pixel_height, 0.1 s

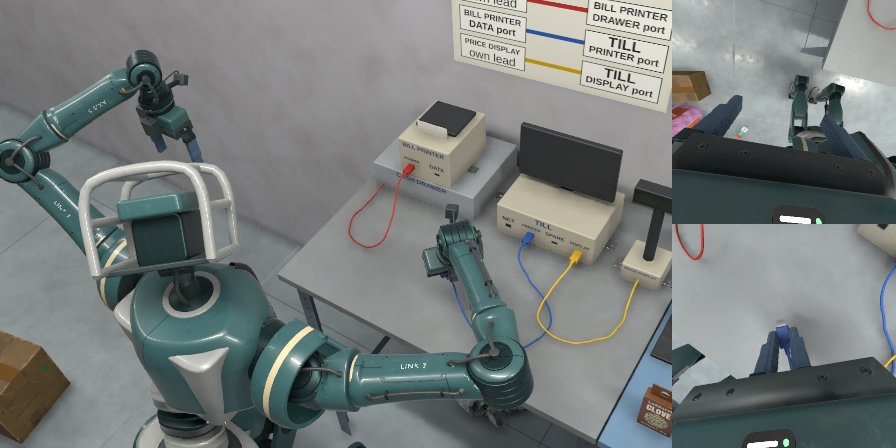R 60 1109 952, -6 90 43, 99 -1 16, 16. L -477 854 1135, 0 100 0, 78 0 -62, 110. Base. Camera 1197, -11 70 71, 99 16 0

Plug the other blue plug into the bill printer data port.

R440250097501520500484 L178153344
